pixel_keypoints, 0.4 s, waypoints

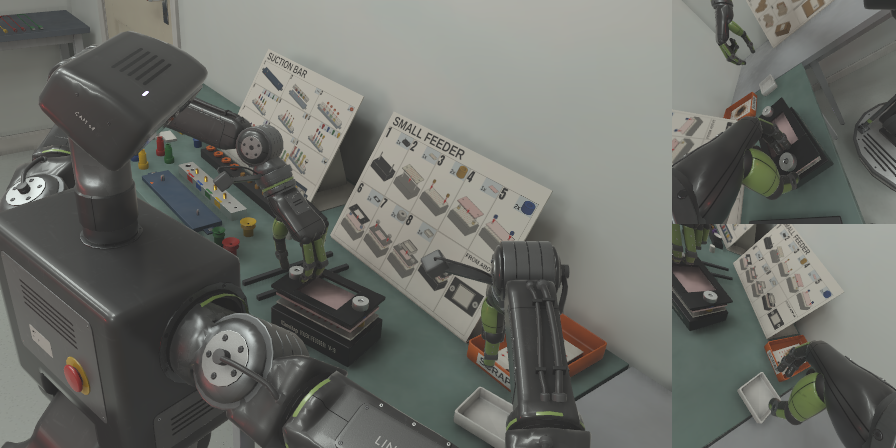R 215 167 925, -5 86 51, 29 -47 83, 40, tips 15 19 124, 24 74 125, 6 74 125, -10 40 66, -21 40 59. L -69 78 1166, -6 86 51, -76 -37 53, 36, tips 15 -21 124, 24 -72 125, 6 -72 125, -10 -41 63, -22 -40 57. Base. Camera 1563, 5 -86 -50

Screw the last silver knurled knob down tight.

R668572500651697502655660498t500500500m500499500r500500500l500500500 L461476499443561490476570508t500500500i500500500m500500500r500500503l500500501 B500500500
